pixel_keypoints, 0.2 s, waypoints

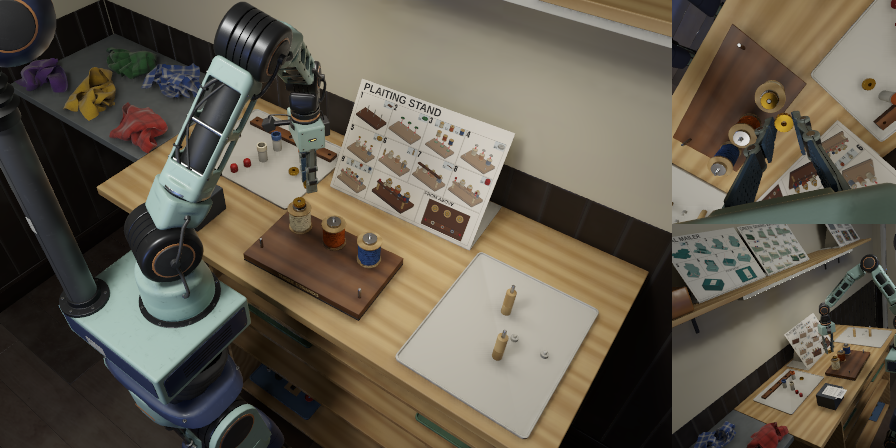R -64 -105 1442, 1 70 71, -32 -67 67, 28. Base. Camera 1103, -1 -71 -71

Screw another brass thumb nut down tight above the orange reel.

R483381469489450473480436468
